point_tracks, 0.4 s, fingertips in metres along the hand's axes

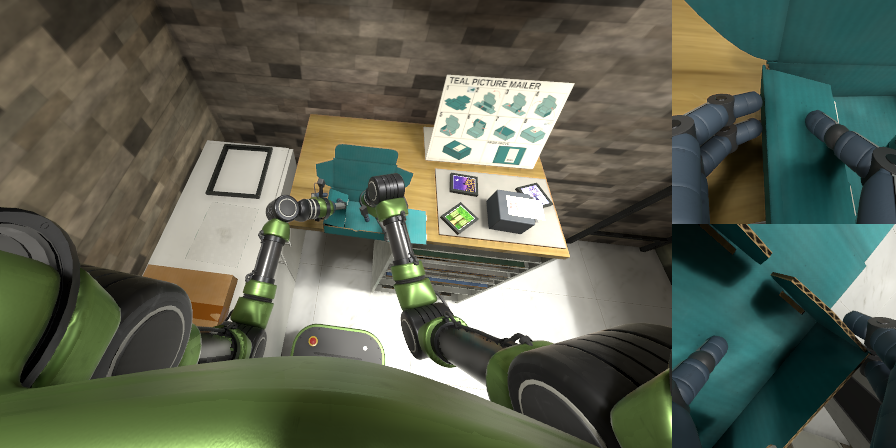R 141 9 872, 24 61 75, 59 52 -61, 90, tips 0 -54 146, 12 53 147, -12 53 147. L -15 -83 887, 28 -28 92, 95 21 -23, 33, tips 0 25 143, 12 -25 145, -12 -24 144. Base. Camera 815, 0 -46 -89
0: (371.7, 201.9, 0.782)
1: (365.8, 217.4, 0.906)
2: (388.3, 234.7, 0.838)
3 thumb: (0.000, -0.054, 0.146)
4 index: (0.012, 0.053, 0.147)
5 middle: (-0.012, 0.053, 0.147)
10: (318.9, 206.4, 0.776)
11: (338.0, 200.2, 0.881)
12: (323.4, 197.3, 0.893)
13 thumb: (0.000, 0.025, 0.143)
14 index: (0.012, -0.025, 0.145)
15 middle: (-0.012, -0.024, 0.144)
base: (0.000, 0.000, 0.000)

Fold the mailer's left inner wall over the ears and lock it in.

0: (370.9, 202.8, 0.790)
1: (364.7, 218.1, 0.917)
2: (389.2, 236.5, 0.840)
3 thumb: (0.000, -0.065, 0.144)
4 index: (0.012, 0.052, 0.146)
10: (325.2, 210.5, 0.790)
11: (339.8, 202.4, 0.900)
12: (322.6, 200.1, 0.906)
13 thumb: (0.000, 0.029, 0.145)
14 index: (0.012, -0.028, 0.147)
15 middle: (-0.012, -0.028, 0.146)
